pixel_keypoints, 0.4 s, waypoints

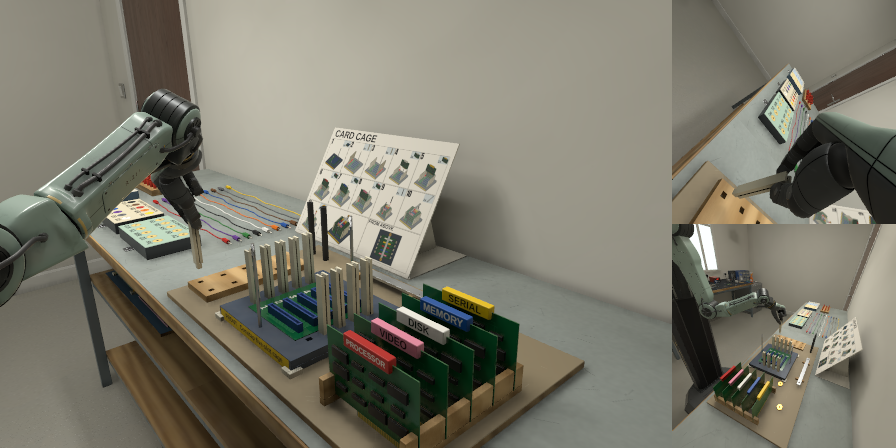R -279 -10 971, 25 78 57, -60 -33 73, 0, tips 20 42 148, 22 71 150, 8 52 83, -14 49 74. Base. Camera 447, -4 -95 -32

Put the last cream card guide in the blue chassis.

R330342445361432448357428449t501506499i501495499m500501496r500501497 B500500500
